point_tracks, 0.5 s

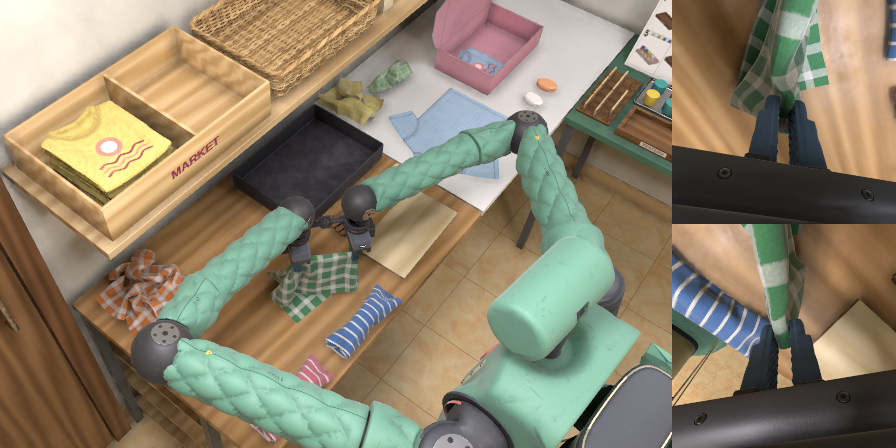R 48 76 1849, -4 61 79, -25 -77 58, 12. L -102 104 1820, -4 61 80, 25 78 -58, 10. Base. Camera 2474, 4 -61 -80
0: (356.1, 224.2, 1.754)
1: (354.9, 256.7, 1.840)
2: (351.5, 246.9, 1.858)
10: (295.4, 235.7, 1.724)
11: (296.9, 267.9, 1.811)
12: (294.3, 258.4, 1.828)
base: (0.000, 0.000, 0.000)

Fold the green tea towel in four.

0: (362.9, 217.5, 1.769)
1: (362.6, 248.5, 1.858)
2: (357.4, 241.9, 1.870)
10: (310.9, 244.0, 1.712)
11: (313.0, 274.6, 1.802)
12: (307.9, 267.4, 1.814)
